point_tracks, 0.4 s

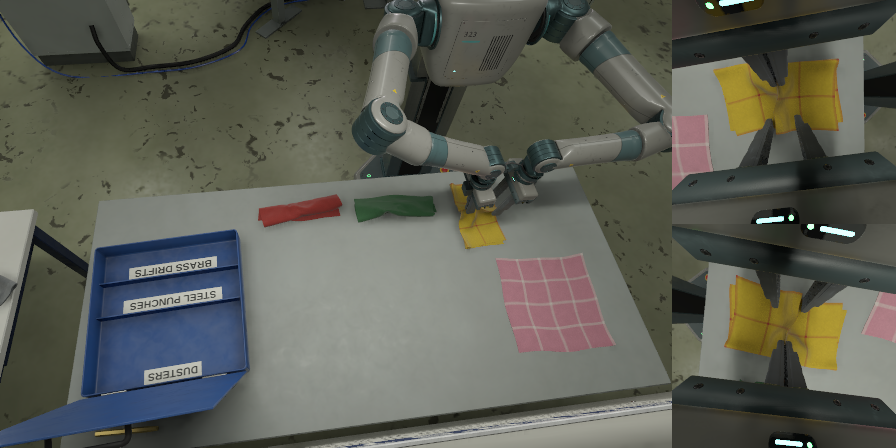R 423 -49 1301, 10 43 90, 16 88 -44, 2. L 504 -59 1311, -17 46 87, -16 -88 44, 40. Base. Camera 2045, 4 -45 -89
0: (476.8, 188.4, 1.193)
1: (467.9, 204.6, 1.306)
2: (470.0, 210.6, 1.296)
10: (514.1, 183.9, 1.206)
11: (490.3, 196.5, 1.324)
12: (496.4, 212.7, 1.297)
base: (0.000, 0.000, 0.000)

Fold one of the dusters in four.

0: (475.1, 190.9, 1.205)
1: (466.5, 206.9, 1.317)
2: (468.5, 212.5, 1.308)
10: (511.3, 187.2, 1.224)
11: (488.1, 199.3, 1.342)
12: (494.0, 215.3, 1.315)
